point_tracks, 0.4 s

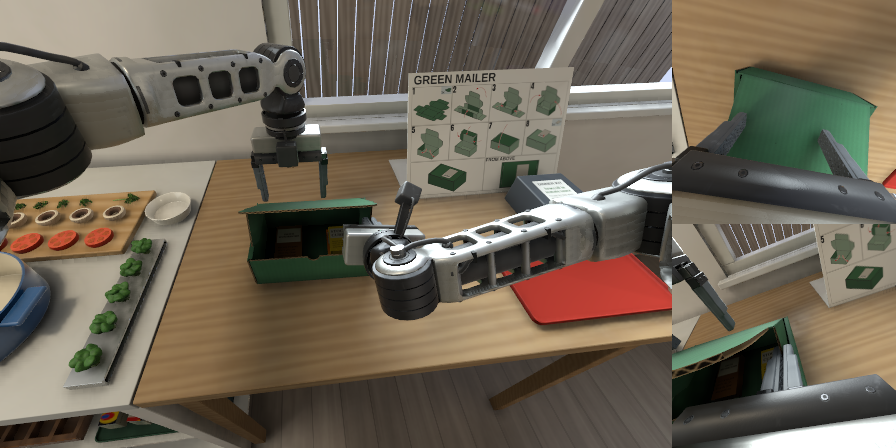R 60 1 490, -7 -30 95, 100 1 8, 2. L -80 -62 522, 1 76 65, 100 -7 7, 100. Base. Head -7 46. Camera 476, 0 -70 -72
0: (384.3, 249.6, 0.376)
1: (362.3, 223.3, 0.489)
2: (374.4, 223.5, 0.491)
10: (285.3, 129.8, 0.444)
11: (324.3, 189.1, 0.526)
12: (261.7, 193.0, 0.518)
base: (0.000, 0.000, 0.000)
head: (-0.119, 0.801)

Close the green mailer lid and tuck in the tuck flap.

0: (384.4, 250.0, 0.376)
1: (362.8, 223.2, 0.489)
2: (373.9, 223.4, 0.491)
10: (285.8, 137.1, 0.453)
11: (324.1, 194.1, 0.536)
12: (262.6, 197.9, 0.528)
